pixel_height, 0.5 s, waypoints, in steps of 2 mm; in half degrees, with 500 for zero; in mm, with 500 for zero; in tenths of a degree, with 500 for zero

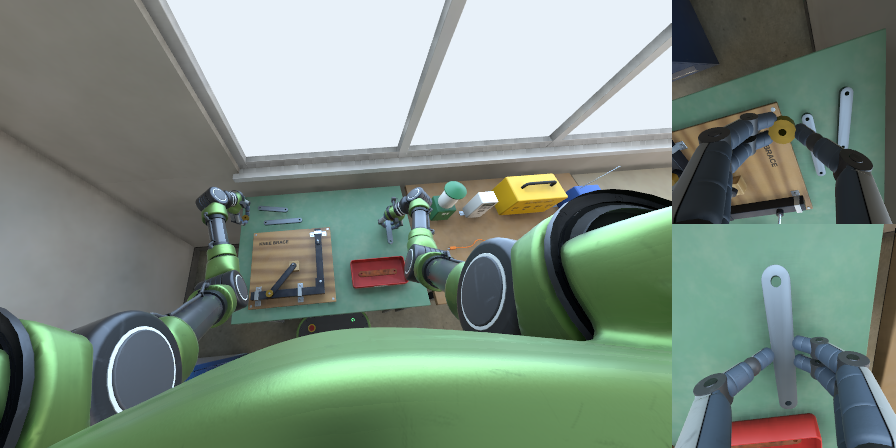R 253 964 461, 1 100 0, 100 -1 3, 19, tips 0 -19 144, 12 17 146, -12 17 146. L -398 871 457, -1 100 -4, 30 5 95, 18, tips 0 18 144, 12 -16 145, -12 -18 145. Base. Camera 1827, 0 90 44, 100 0 0

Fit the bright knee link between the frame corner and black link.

R385220464500504500485t500519492i500485494m500485494 L244216478500500500486t500478490i500518492m500519492 B500500500
